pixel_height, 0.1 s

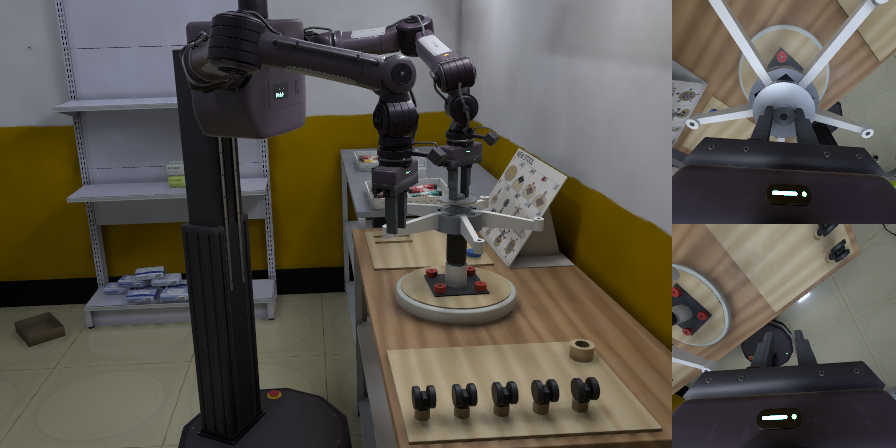R 106 383 1196, 1 100 0, -50 1 -87, 29. L 285 409 1508, 0 100 0, -78 0 -62, 30. Base. Camera 693, -1 30 95, 100 3 0

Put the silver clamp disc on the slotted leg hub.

R395224310 L458194281500500500470 B500500500
